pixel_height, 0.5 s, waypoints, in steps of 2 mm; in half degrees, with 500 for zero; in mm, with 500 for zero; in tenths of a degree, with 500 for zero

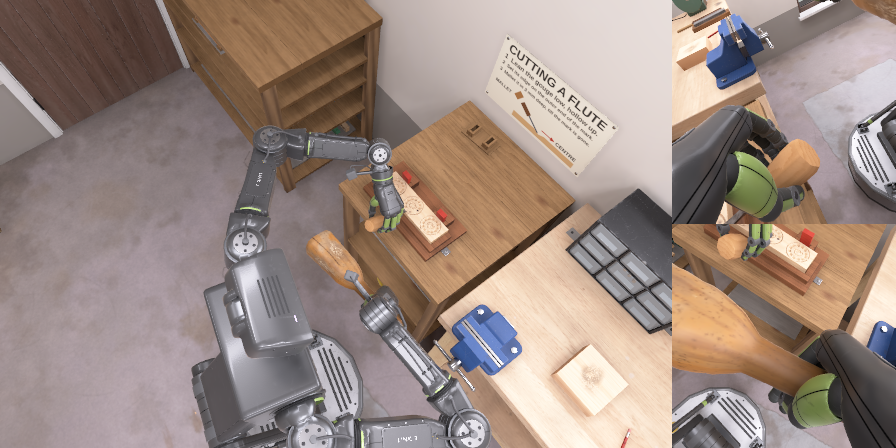R 52 1242 333, -41 91 -2, 70 33 64, 0, tips 13 50 118, 20 40 121, 5 35 117, -11 44 118, -27 46 108. L 91 1305 602, -23 95 -18, -55 3 84, 32, tips 14 -22 124, 20 -70 126, 4 -68 126, -13 -64 122, -27 -63 109. Base. Camera 2278, -2 91 42, 100 2 0

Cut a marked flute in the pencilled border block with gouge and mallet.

R381298508498516496500t508530481i497477484m499500501r500500500l501500500 L376222486500500500485t501462486i500523492m500511496r501507498l500499500 B500500500
